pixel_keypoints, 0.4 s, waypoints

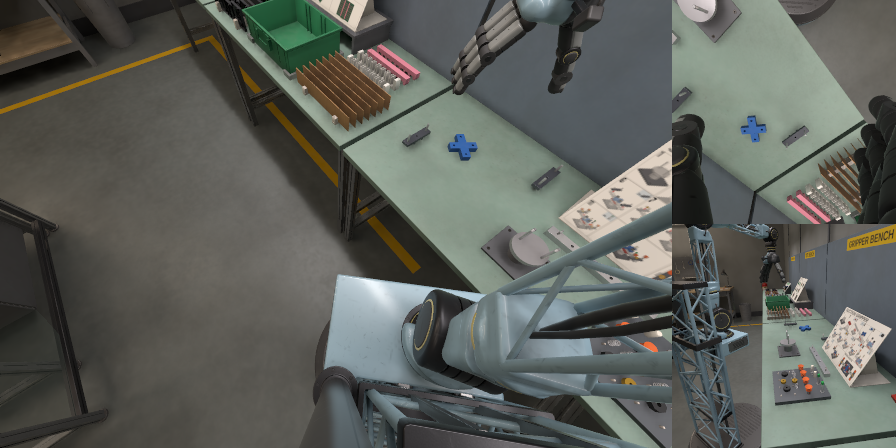R 331 -279 494, 0 46 89, -99 -12 6, 152, tips 0 -92 176, 30 90 178, 0 90 178, -30 90 178. Base. Head 8 63. Camera 745, 0 -45 -89

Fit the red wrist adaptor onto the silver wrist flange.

R719166499719287499626275499 B501500421
